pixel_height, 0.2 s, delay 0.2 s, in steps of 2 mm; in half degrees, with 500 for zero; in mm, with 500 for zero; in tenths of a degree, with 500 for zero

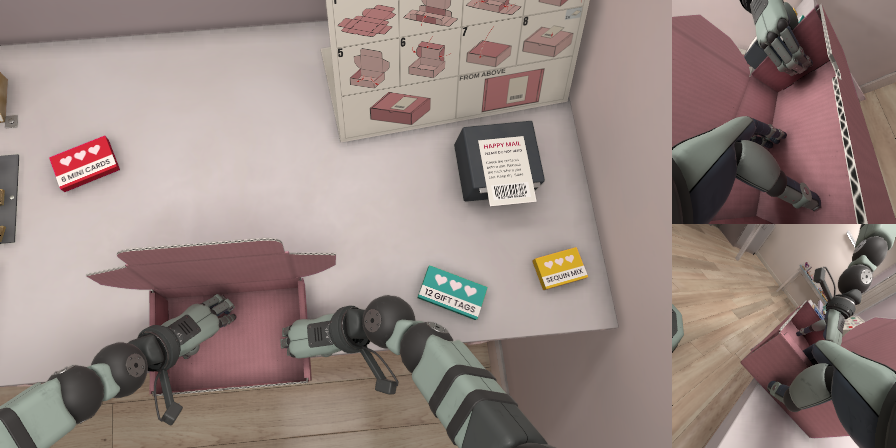R -38 960 56, -12 99 -2, -99 -12 -10, 4, tips 14 31 102, 14 47 103, 4 48 103, -10 49 101. L -195 973 81, 1 100 3, -73 2 -69, 79, tips 12 9 103, 17 -82 106, 3 -83 104, -11 -86 102. Base. Camera 1785, 1 97 26, 100 -1 0

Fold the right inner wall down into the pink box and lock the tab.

R305346417500500500496t504531484i503483493m500491497r500498499 L209334401498500501496t500496501i500498499m500499501r500500500 B500500500
